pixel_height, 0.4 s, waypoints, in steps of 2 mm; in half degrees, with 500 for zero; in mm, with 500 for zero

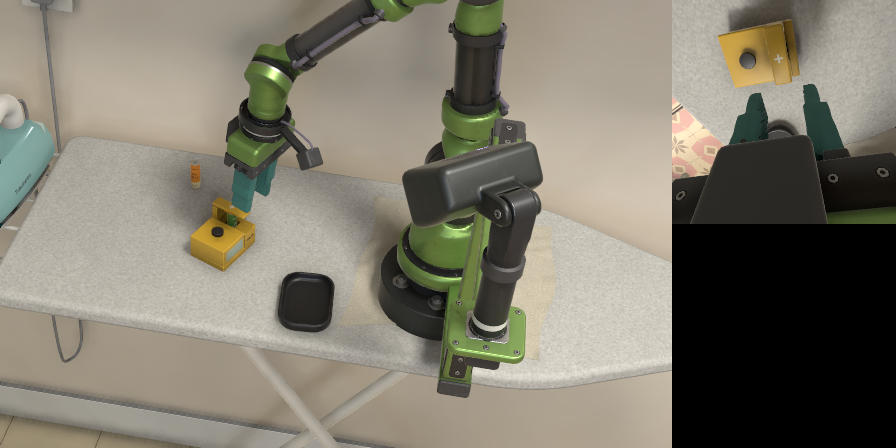R -43 1020 1211, -10 99 7, 53 0 85, 35. Camera 2009, 5 66 75, 100 -8 0

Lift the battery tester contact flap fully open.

R246213473503500505493
